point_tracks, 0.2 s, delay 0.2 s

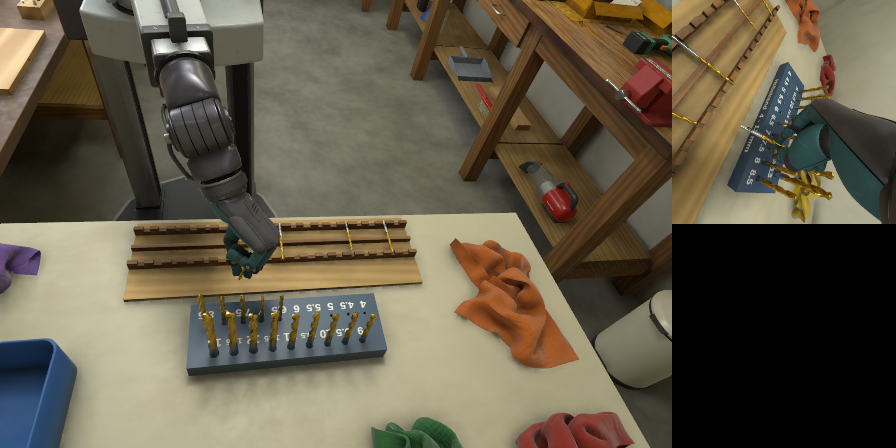R -150 75 648, -37 85 38, 93 35 13, 0, tips 20 42 122, 21 58 122, 6 29 74, -9 26 81, -17 28 71. Base. Camera 1468, 15 -64 -75
0: (263.6, 205.3, 0.602)
1: (234.6, 268.2, 0.646)
2: (246.7, 272.3, 0.649)
3: (0.020, 0.042, 0.122)
4: (0.021, 0.058, 0.122)
5: (0.006, 0.029, 0.074)
6: (-0.009, 0.026, 0.081)
7: (-0.017, 0.028, 0.071)
base: (0.000, 0.000, 0.000)

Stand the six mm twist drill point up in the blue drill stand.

0: (316.6, 208.1, 0.622)
1: (275.6, 272.7, 0.636)
2: (286.9, 278.6, 0.636)
3: (0.021, 0.050, 0.119)
4: (0.021, 0.053, 0.121)
6: (-0.009, 0.026, 0.080)
7: (-0.016, 0.028, 0.071)
